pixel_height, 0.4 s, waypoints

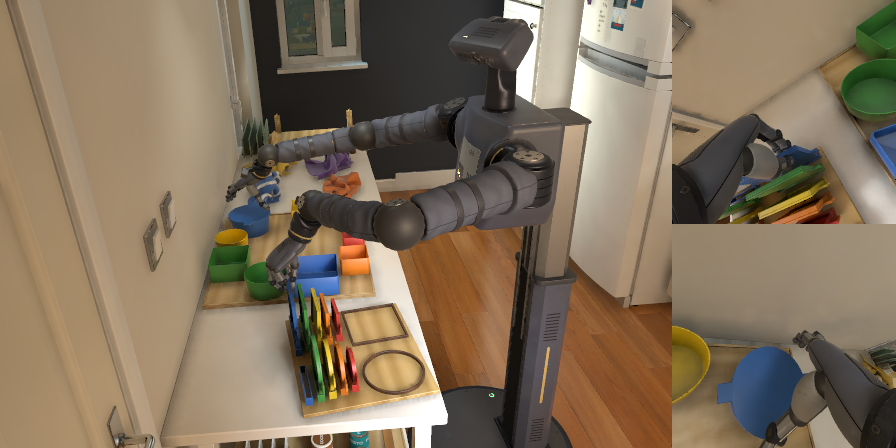R -342 797 1741, 0 100 0, -85 0 53, 96, tips 15 -36 106, 21 130 107, 4 131 108, -12 131 104, -30 124 85. L -156 754 1176, 15 99 2, 96 -15 23, 0, tips 16 -41 125, 24 -52 126, 7 -53 125, -10 -43 56, -22 -42 51. Base. Camera 894, -2 45 89, 100 5 0

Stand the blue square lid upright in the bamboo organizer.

R247206097500500500500t500500499i500499501m500500500r500500500l500501498 L288285139500500500500t500503500i501498500m501498500r500500500l501501500 B500500500
